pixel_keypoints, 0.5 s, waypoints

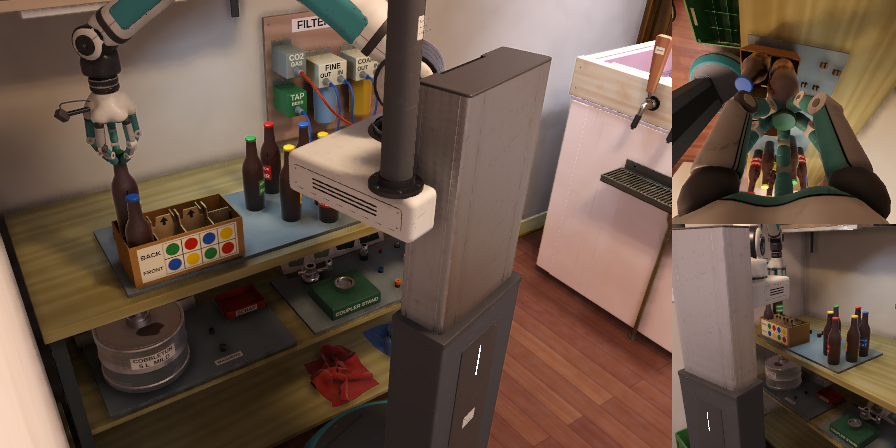R -480 -152 1364, -1 85 53, 22 -51 83, 20, tips 0 -18 146, 17 -6 147, 11 15 146, -11 14 147, -17 -6 146. Base. Camera 888, 1 -85 -52

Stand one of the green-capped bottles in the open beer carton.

R279368530286445532291437523t500515492i478509486m487482487r514482487l519506488 B500500500
